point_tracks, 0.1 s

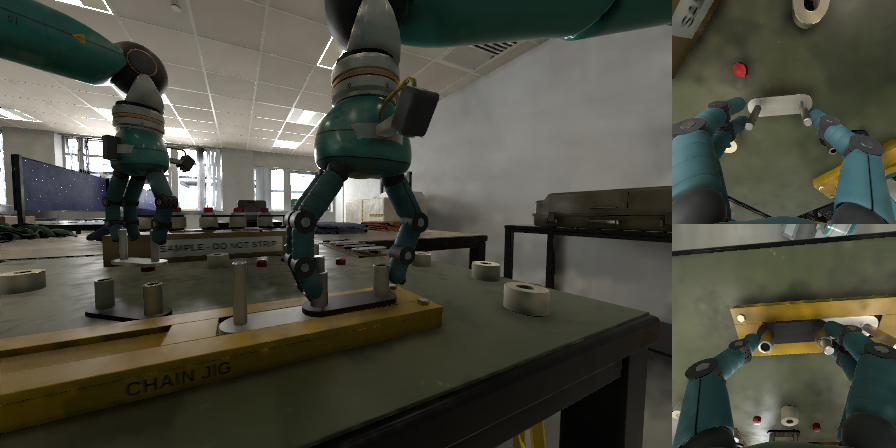R 26 43 218, 0 100 5, -93 2 -37, 71, tips 0 -36 146, 12 51 146, -12 53 146. L -290 12 359, 0 100 5, 92 2 -40, 68, tips 0 37 146, 12 -50 147, -12 -47 146. Base. Camera 103, 0 -100 -5
0: (363.6, 137.4, 0.212)
1: (403.4, 265.8, 0.235)
2: (315.4, 274.8, 0.202)
3: (0.000, -0.036, 0.146)
4: (0.012, 0.051, 0.146)
5: (-0.012, 0.053, 0.146)
10: (140.1, 150.7, 0.352)
11: (161.6, 232.4, 0.341)
12: (126.7, 230.2, 0.376)
13: (0.000, 0.037, 0.146)
14: (0.012, -0.050, 0.147)
15: (-0.012, -0.047, 0.146)
base: (0.000, 0.000, 0.000)

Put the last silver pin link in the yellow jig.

0: (363.7, 136.1, 0.213)
1: (408.6, 263.9, 0.238)
2: (308.3, 273.9, 0.200)
3: (0.000, -0.047, 0.146)
4: (0.012, 0.059, 0.146)
5: (-0.012, 0.060, 0.146)
10: (140.1, 144.5, 0.352)
11: (158.2, 226.0, 0.344)
12: (129.2, 224.7, 0.373)
13: (0.000, 0.026, 0.144)
15: (-0.012, -0.034, 0.146)
